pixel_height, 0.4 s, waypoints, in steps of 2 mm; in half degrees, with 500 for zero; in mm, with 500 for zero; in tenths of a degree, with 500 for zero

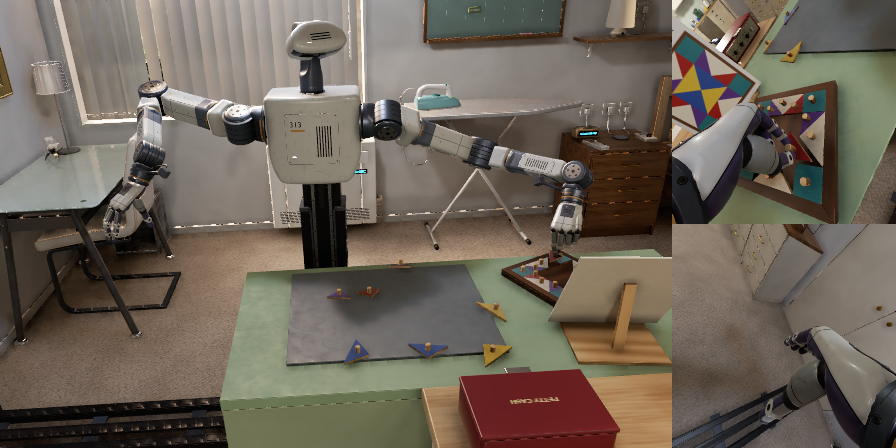R -619 663 1455, 0 100 0, -67 0 -74, 96, tips 15 -12 123, 21 106 124, 4 106 125, -13 107 122, -28 104 102. L 600 764 1421, 0 100 1, 50 -1 87, 1, tips 15 -35 125, 16 -58 126, 6 -43 71, -10 -41 63, -21 -39 57. Base. Camera 1684, -2 42 91, 100 4 0

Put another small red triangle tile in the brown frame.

R131230511t500500500 L555254452501500500499t500497500i500503499m500500500r500500500l500500501 B500500500
